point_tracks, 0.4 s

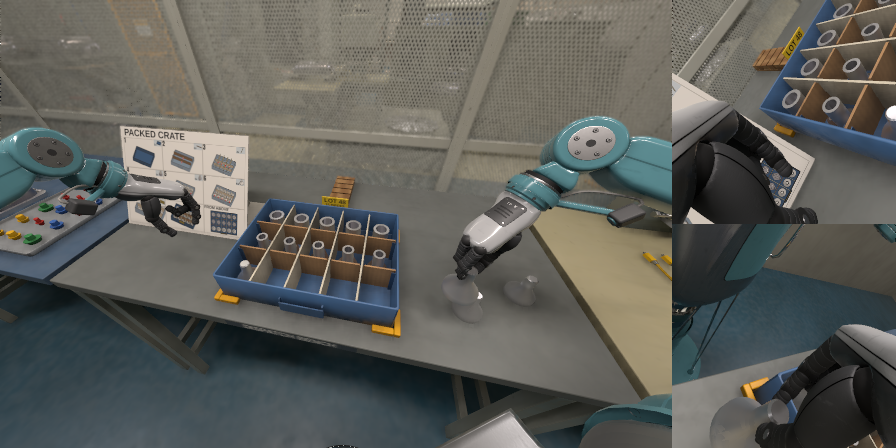R 233 81 389, 0 76 65, -94 23 -26, 8, tips 15 30 124, 15 62 125, 7 45 63. L -342 2 501, 0 75 66, -63 51 -58, 20, tips 15 -22 124, 15 -71 125, 7 -43 74. Base. Head -18 41. Camera 1350, 0 -75 -66
0: (502.4, 216.2, 0.311)
1: (475.4, 267.5, 0.393)
2: (462.6, 272.2, 0.386)
3: (0.015, 0.030, 0.124)
4: (0.015, 0.062, 0.125)
5: (0.007, 0.045, 0.063)
10: (153.6, 176.4, 0.422)
11: (173.0, 228.8, 0.490)
12: (191.3, 219.6, 0.513)
13: (0.015, -0.022, 0.124)
14: (0.015, -0.071, 0.125)
15: (0.007, -0.043, 0.074)
base: (0.000, 0.000, 0.000)
head: (-0.320, 0.722)

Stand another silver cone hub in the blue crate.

0: (421.9, 204.9, 0.330)
1: (409.2, 255.9, 0.413)
2: (400.5, 259.6, 0.406)
3: (0.016, 0.042, 0.121)
4: (0.017, 0.049, 0.121)
5: (0.007, 0.045, 0.062)
10: (153.7, 176.7, 0.423)
11: (173.1, 228.9, 0.490)
12: (191.3, 219.7, 0.513)
head: (-0.319, 0.722)
